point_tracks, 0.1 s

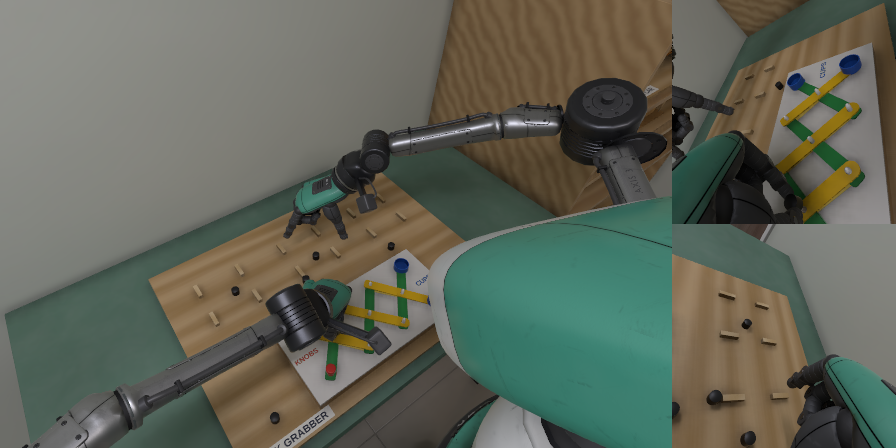R -42 19 827, -2 68 73, -100 -1 -2, 69, tips 17 -10 124, 15 103 125, 7 44 74, -10 41 66, -22 39 60. L -3 177 703, -2 68 74, -34 69 -64, 2, tips 16 -34 124, 16 -59 125, 7 -45 62, -10 -42 56, -22 -42 51. Base. Camera 1502, 2 -68 -73
0: (313.2, 188.3, 0.739)
1: (336.2, 232.8, 0.828)
2: (291.8, 232.3, 0.826)
3: (0.017, -0.010, 0.124)
4: (0.015, 0.103, 0.125)
5: (0.007, 0.044, 0.074)
6: (-0.010, 0.041, 0.066)
7: (-0.022, 0.039, 0.060)
10: (334.5, 286.8, 0.615)
11: (330.9, 332.0, 0.696)
12: (335.3, 320.9, 0.711)
13: (0.016, -0.034, 0.124)
14: (0.016, -0.059, 0.125)
15: (0.007, -0.045, 0.062)
16: (-0.010, -0.042, 0.056)
17: (-0.022, -0.042, 0.051)
base: (0.000, 0.000, 0.000)

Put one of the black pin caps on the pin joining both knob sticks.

0: (313.2, 188.3, 0.738)
1: (336.6, 232.8, 0.828)
2: (291.4, 232.4, 0.825)
3: (0.015, -0.010, 0.124)
4: (0.015, 0.104, 0.124)
5: (0.007, 0.043, 0.073)
7: (-0.021, 0.039, 0.060)
10: (334.4, 286.9, 0.615)
11: (331.1, 331.4, 0.697)
12: (335.1, 321.5, 0.710)
13: (0.017, -0.045, 0.121)
14: (0.017, -0.048, 0.121)
16: (-0.010, -0.043, 0.056)
